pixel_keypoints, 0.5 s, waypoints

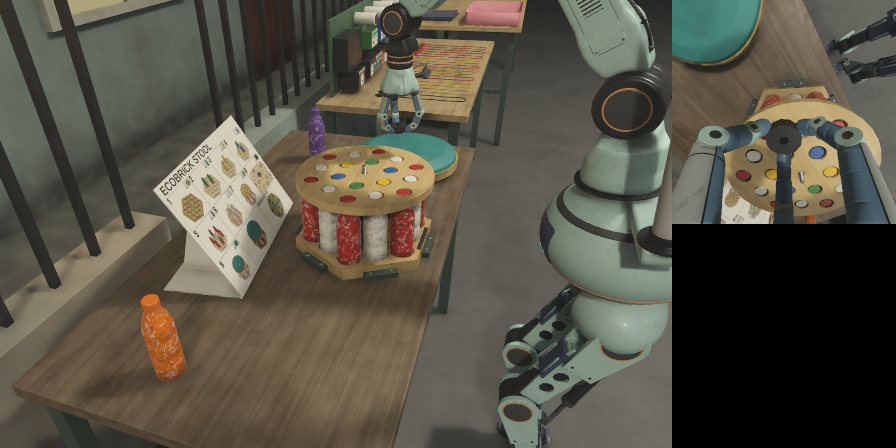R 156 -244 1242, 4 84 54, 12 54 -84, 33, tips 0 -25 145, 21 12 145, -21 12 145. Base. Camera 724, -4 -84 -54

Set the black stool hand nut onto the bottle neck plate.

R527296406522370404532376417t500510496i485491493m514494494 B500500500
